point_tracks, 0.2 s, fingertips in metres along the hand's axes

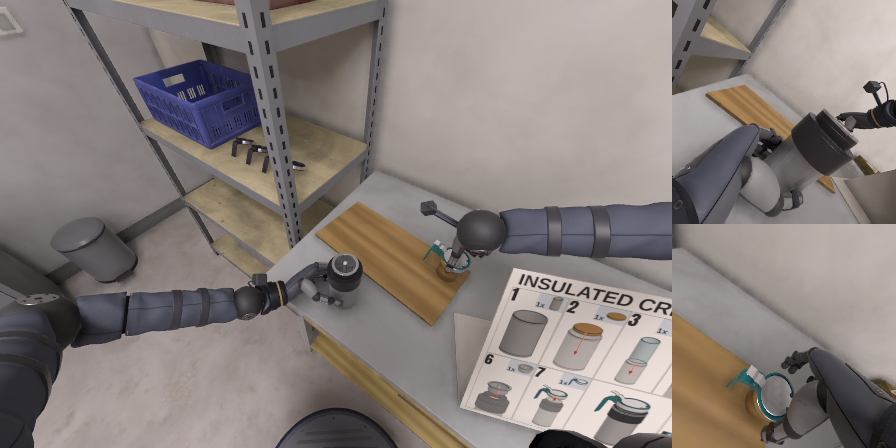R 304 78 633, 0 67 74, 68 -54 49, 85, tips 15 -4 125, 24 97 126, 6 97 126, -10 40 66, -22 39 60. L 14 155 623, 95 32 -3, -26 72 -65, 63, tips 15 -9 124, 21 -87 125, 4 -88 125, -12 -87 121, -27 -82 109. Camera 616, 0 -67 -74
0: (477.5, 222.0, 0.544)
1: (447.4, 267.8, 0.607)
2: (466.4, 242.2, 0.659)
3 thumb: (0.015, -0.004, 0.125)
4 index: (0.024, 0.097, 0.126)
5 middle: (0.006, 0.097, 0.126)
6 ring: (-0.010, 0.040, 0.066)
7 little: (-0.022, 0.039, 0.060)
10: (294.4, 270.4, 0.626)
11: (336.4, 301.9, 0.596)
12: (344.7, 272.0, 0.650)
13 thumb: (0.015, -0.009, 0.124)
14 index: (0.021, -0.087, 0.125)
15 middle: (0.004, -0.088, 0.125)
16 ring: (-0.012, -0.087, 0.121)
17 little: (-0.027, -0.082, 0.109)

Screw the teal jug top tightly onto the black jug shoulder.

0: (475.2, 226.2, 0.553)
1: (445.6, 270.7, 0.617)
2: (464.5, 245.2, 0.669)
3 thumb: (0.015, -0.003, 0.125)
5 middle: (0.006, 0.097, 0.125)
7 little: (-0.021, 0.039, 0.060)
10: (294.5, 270.6, 0.626)
11: (337.3, 299.2, 0.601)
12: (344.1, 274.6, 0.645)
13 thumb: (0.019, -0.056, 0.110)
14 index: (0.020, -0.060, 0.121)
15 middle: (0.005, -0.072, 0.122)
16 ring: (-0.012, -0.079, 0.121)
